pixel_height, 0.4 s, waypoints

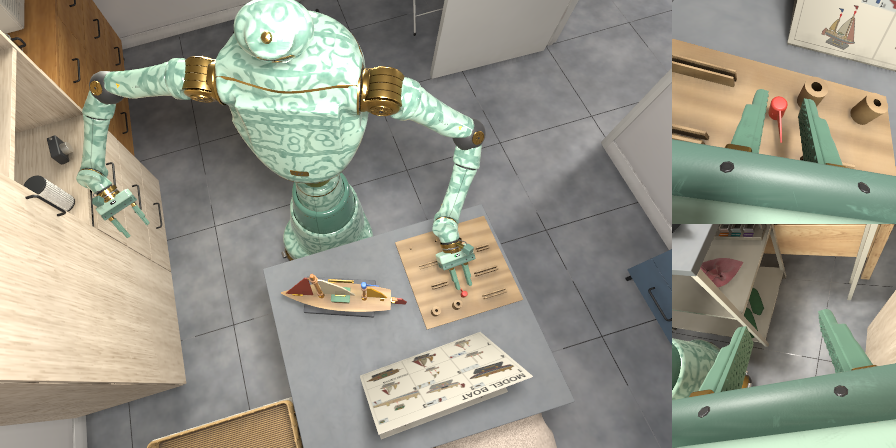R -753 1222 493, 48 62 -63, -80 0 -60, 62. L 322 1346 315, 28 52 -81, -94 0 -33, 30. Base. Camera 1414, -7 93 37, 100 7 0

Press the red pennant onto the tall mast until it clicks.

R135227192500500500500 L462286058500500500500 B500501501
